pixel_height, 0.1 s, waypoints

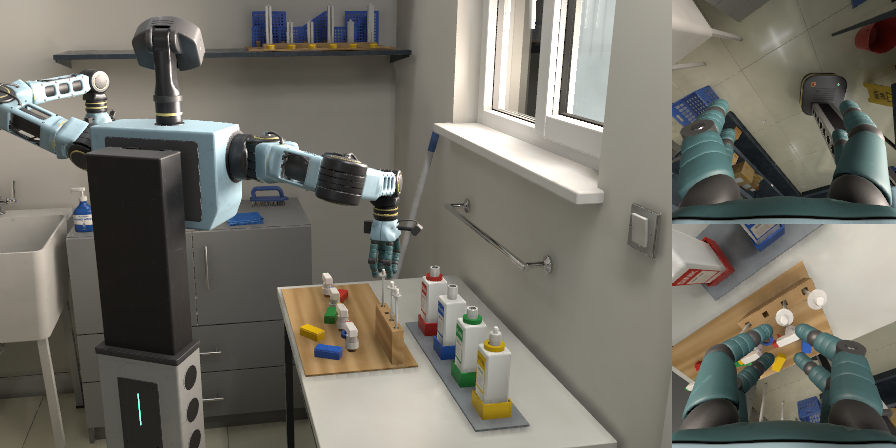R 117 612 1681, 0 100 0, -33 0 -94, 22, tips 19 -19 131, 19 19 131, -19 19 131, -19 -19 131. L -688 404 2080, 0 100 0, 95 0 -31, 112, tips 19 66 131, 19 -66 131, -19 -66 131, -19 66 131. Base. Camera 840, 0 28 96, 100 0 0

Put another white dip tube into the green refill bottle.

R383277208500500500499t500500500i500500500m500500500r500500500 L100157436 B500500500
